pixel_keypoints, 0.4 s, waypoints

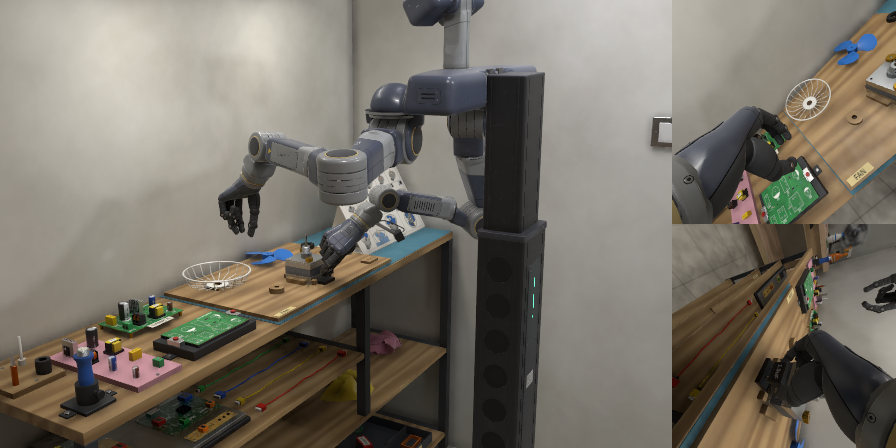R -20 116 1995, -46 73 51, -55 22 -81, 18, tips 14 24 124, 15 69 125, 6 45 63, -10 43 56, -22 42 51. L -213 12 1746, 1 97 25, 71 17 -69, 27, tips 15 -26 124, 24 -68 125, 6 -68 125, -10 -40 66, -22 -39 60. Base. Camera 1476, -2 -97 -24

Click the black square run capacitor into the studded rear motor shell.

R513520501495566498490569504t504531489i505470488m500500500r500500500l501499501 L406431500416509499401504501t500500500i500501500m500500500r500499499l500500500 B500500500
